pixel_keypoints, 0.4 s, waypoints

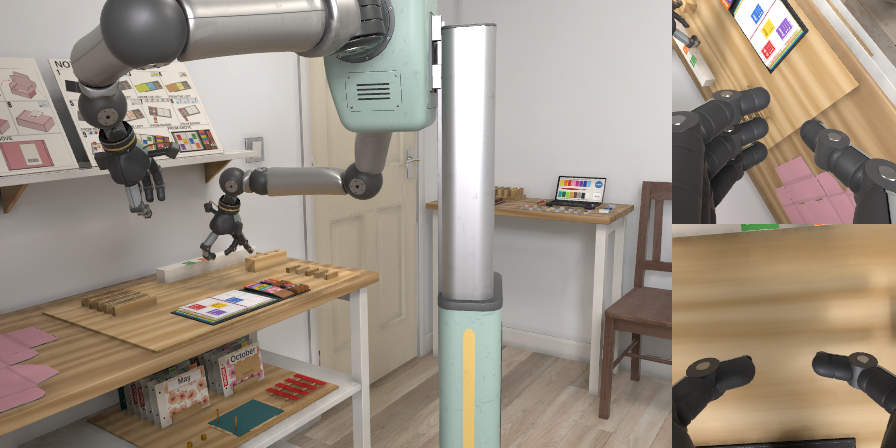R -328 92 1828, -23 88 41, 62 -19 76, 36, tips 0 -28 129, 23 101 131, 0 26 131, -23 98 133. L -362 -41 1245, 10 66 74, 7 74 -67, 22, tips 0 21 145, 23 -19 146, 0 -19 146, -23 -19 147. Base. Camera 1300, -3 -98 -19

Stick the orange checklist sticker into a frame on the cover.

R386492551367546551383539553t500499500i500502498m500500500r500504496 L291398500310481499313453502t500499500i500500500m500499500r500500500 B500500500
